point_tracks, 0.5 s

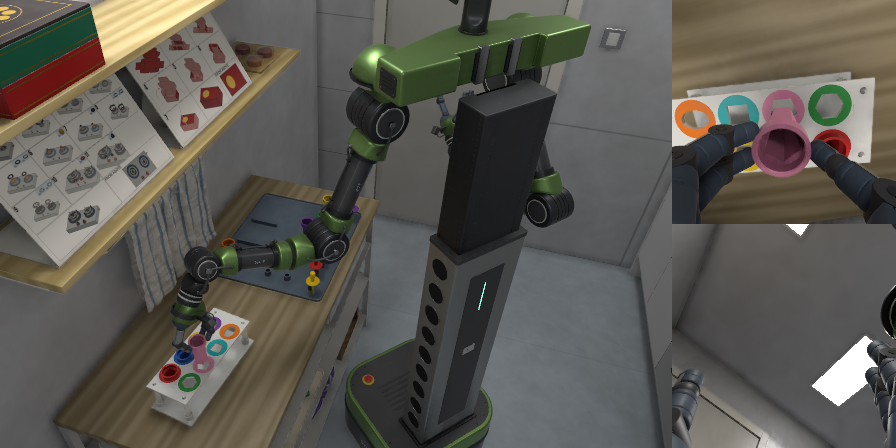R 369 -423 1747, -8 -87 -49, 49 39 -78, 126, tips 0 -75 146, 12 74 147, -12 74 147. L -365 306 1442, 1 77 64, -60 52 -61, 39, tips 0 28 145, 12 -28 147, -12 -29 147. Base. Camera 2122, 1 -78 -63
0: (450.6, 125.9, 1.805)
1: (436.7, 85.3, 1.804)
2: (466.9, 94.5, 1.690)
3: (0.000, -0.075, 0.146)
4: (0.012, 0.074, 0.147)
5: (-0.012, 0.074, 0.147)
10: (187.0, 309.5, 1.365)
11: (186.8, 347.4, 1.424)
12: (203.7, 332.8, 1.460)
13: (0.000, 0.028, 0.145)
14: (0.012, -0.028, 0.147)
15: (-0.012, -0.029, 0.147)
base: (0.000, 0.000, 0.000)

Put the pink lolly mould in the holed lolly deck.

0: (450.6, 125.9, 1.805)
1: (436.7, 85.2, 1.804)
2: (467.0, 94.5, 1.690)
10: (190.8, 317.0, 1.381)
11: (192.4, 352.5, 1.444)
12: (204.9, 341.6, 1.471)
13: (0.000, 0.024, 0.144)
14: (0.012, -0.023, 0.146)
15: (-0.012, -0.025, 0.146)
